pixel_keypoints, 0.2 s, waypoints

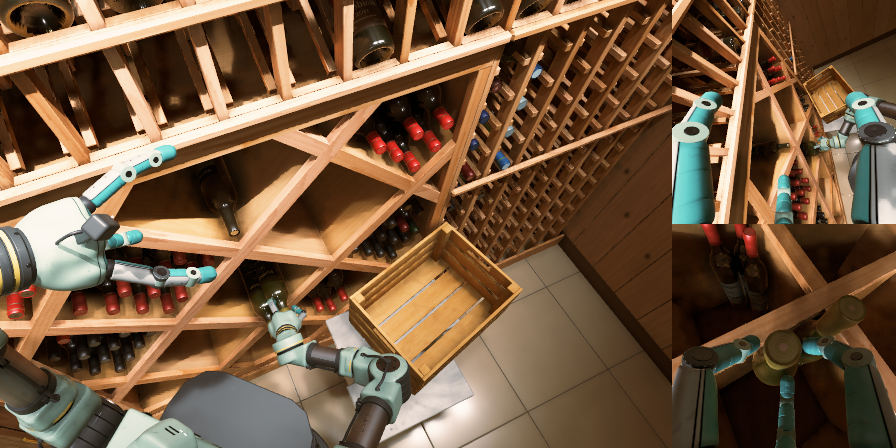R -168 266 1375, -21 -24 95, -98 10 -20, 55, tips 0 -39 146, 29 16 146, -27 21 144. L -200 -1 525, 58 -21 79, 64 71 -29, 142, tips 0 82 147, 71 -41 147, -71 -41 147. Camera 1613, -1 -52 -85

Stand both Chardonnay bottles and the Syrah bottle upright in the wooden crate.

R452659505459627504432627497t500506500i500500501m486500500 L221534501368573501295427500
